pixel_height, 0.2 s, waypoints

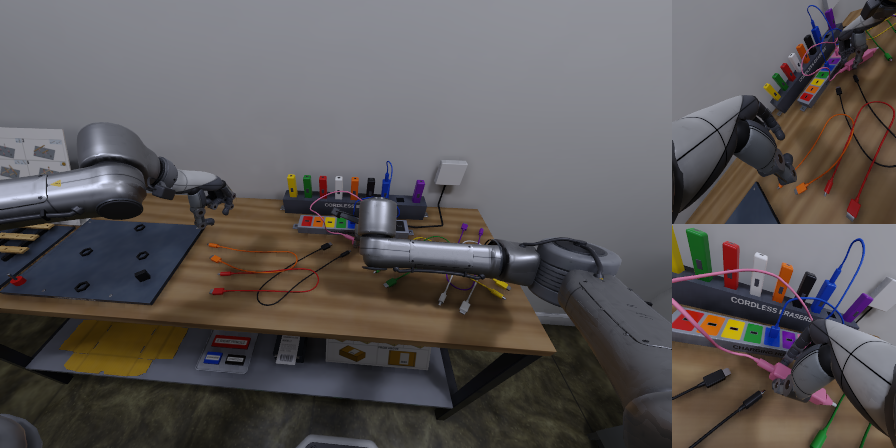R 68 523 503, -23 97 10, 40 0 92, 10, tips 16 32 134, 17 67 135, 7 49 68, -11 47 60. L -278 382 437, 0 100 0, -49 0 -87, 13, tips 16 -30 122, 18 -72 124, 7 -47 80, -10 -43 71. Base. Head 4 42. Camera 557, 0 68 74, 100 0 0

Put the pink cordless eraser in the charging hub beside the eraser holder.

R360233060501496501490t501513497i502488497m500500500r500500500 L218217175500500500501t500501500i499500500m500500500r500500500 B500500500 E500500
